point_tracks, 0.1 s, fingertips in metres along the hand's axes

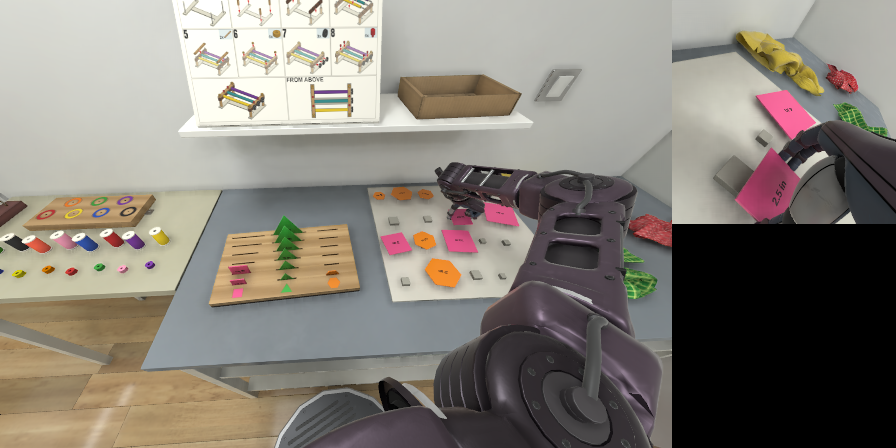R 397 -29 712, 3 60 80, 99 -10 3, 57, tips 12 4 105, 20 74 106, 5 73 105, -8 33 51, -18 33 45. Base. Head -28 47. Camera 556, 0 -68 -73
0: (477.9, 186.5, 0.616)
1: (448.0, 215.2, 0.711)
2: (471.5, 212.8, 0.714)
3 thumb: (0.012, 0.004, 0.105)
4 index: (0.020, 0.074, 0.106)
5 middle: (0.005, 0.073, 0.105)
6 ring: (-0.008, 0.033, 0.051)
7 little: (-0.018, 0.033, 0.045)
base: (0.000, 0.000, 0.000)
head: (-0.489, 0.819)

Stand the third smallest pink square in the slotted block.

0: (476.1, 186.3, 0.617)
1: (448.8, 214.7, 0.712)
2: (467.7, 212.8, 0.714)
3 thumb: (0.012, 0.011, 0.105)
4 index: (0.020, 0.072, 0.106)
5 middle: (0.005, 0.069, 0.105)
6 ring: (-0.008, 0.033, 0.050)
7 little: (-0.017, 0.033, 0.044)
head: (-0.491, 0.819)
